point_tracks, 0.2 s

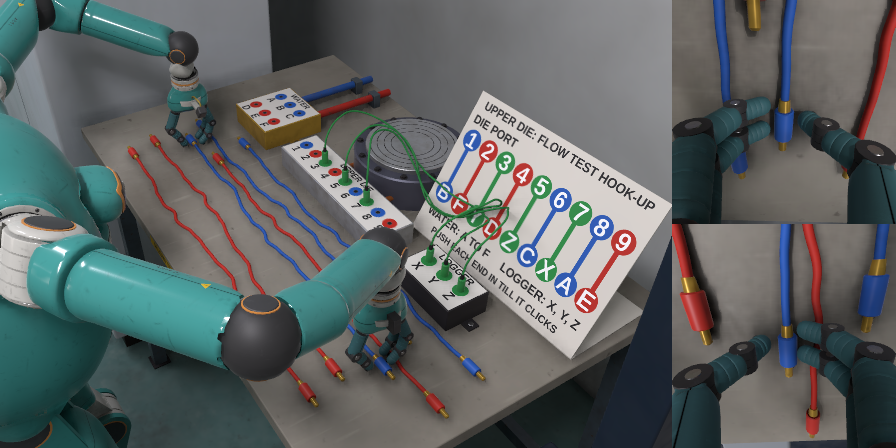R 69 219 1218, 1 77 64, 84 -35 40, 21, tips 0 -20 145, 12 19 146, -12 19 146. L -334 -200 1725, -4 72 69, -86 33 -39, 23, tips 0 20 145, 12 -19 147, -12 -19 147. Base. Camera 1830, 0 -77 -64
0: (379.2, 305.8, 1.141)
1: (366.7, 362.0, 1.210)
2: (387.5, 351.2, 1.226)
3: (0.000, -0.020, 0.145)
4: (0.012, 0.019, 0.146)
5: (-0.012, 0.019, 0.146)
10: (185.9, 93.5, 1.642)
11: (182.6, 139.7, 1.716)
12: (199.8, 134.5, 1.733)
13: (0.000, 0.020, 0.145)
14: (0.012, -0.019, 0.147)
15: (-0.012, -0.019, 0.147)
base: (0.000, 0.000, 0.000)

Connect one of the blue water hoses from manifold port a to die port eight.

0: (375.5, 306.7, 1.141)
1: (364.5, 363.5, 1.208)
2: (385.3, 352.8, 1.225)
10: (186.4, 96.7, 1.646)
11: (183.1, 142.7, 1.720)
12: (200.3, 137.4, 1.737)
13: (0.000, 0.021, 0.146)
14: (0.012, -0.019, 0.146)
15: (-0.012, -0.020, 0.147)
